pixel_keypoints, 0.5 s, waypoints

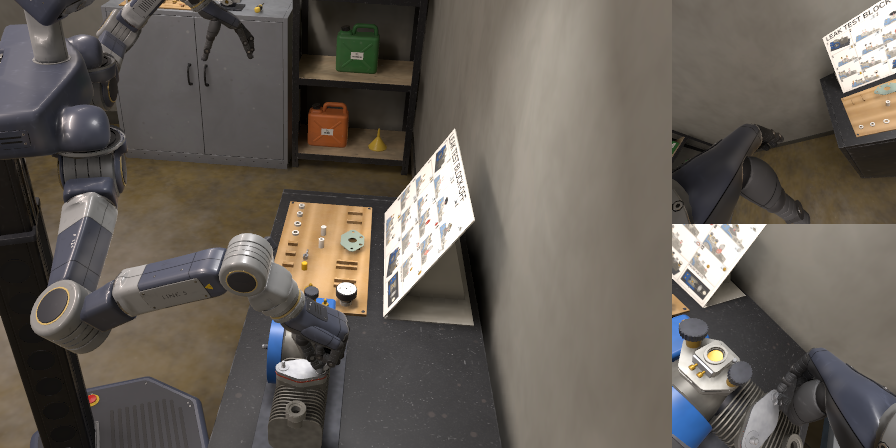R -24 220 1012, -5 84 55, 99 -1 11, 0, tips 10 40 122, 17 55 124, 7 44 66, -10 40 60, -21 40 54. L -280 -437 1618, -5 84 55, -95 14 -29, 96, tips 15 12 123, 21 -106 124, 4 -106 125, -13 -107 122, -28 -104 102. Base. Camera 887, 4 -84 -55

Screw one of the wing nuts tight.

R486619500478697508490709492t505495502i499500500m500500504r500500503l500499502 L389176500369249500413245500 B500500500
